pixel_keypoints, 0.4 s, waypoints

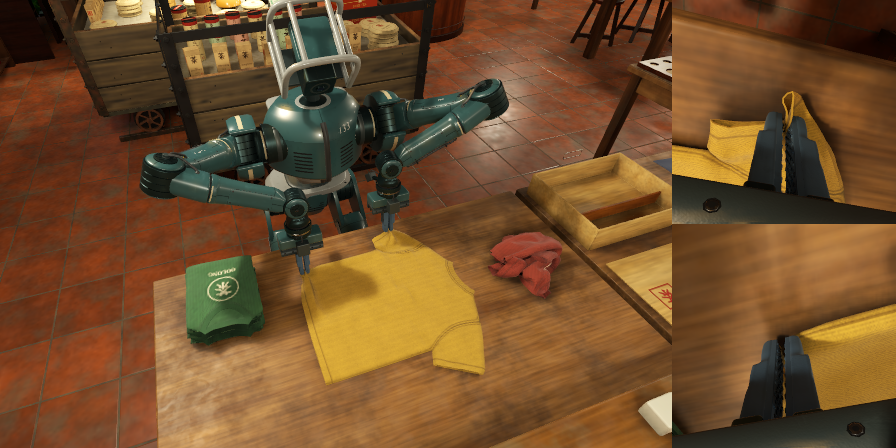R -86 121 1139, 7 82 57, 95 -22 21, 5. L 153 8 1244, 6 80 60, 95 -24 22, 5. Base. Camera 1691, -2 -73 -68

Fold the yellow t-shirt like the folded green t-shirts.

R463509473461563481473558482 L557441456559489466548493464
